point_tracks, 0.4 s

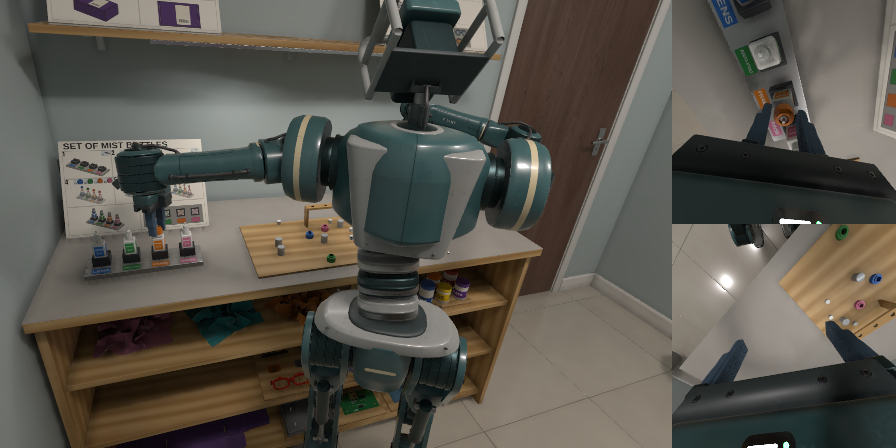R 197 -139 1228, -8 89 44, -98 -14 11, 110. L -503 13 1147, -8 89 44, 15 -43 89, 34. Base. Camera 663, 8 -89 -44
0: (406.5, 137.7, 1.175)
1: (422.1, 179.8, 1.221)
2: (378.8, 174.2, 1.236)
10: (151.0, 188.0, 1.094)
11: (161.2, 223.6, 1.171)
12: (150.8, 232.0, 1.123)
base: (0.000, 0.000, 0.000)

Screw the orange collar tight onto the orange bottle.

0: (406.5, 137.6, 1.175)
1: (422.1, 179.6, 1.221)
2: (378.8, 174.1, 1.236)
10: (150.9, 188.0, 1.094)
11: (152.1, 224.2, 1.164)
12: (160.2, 231.3, 1.131)
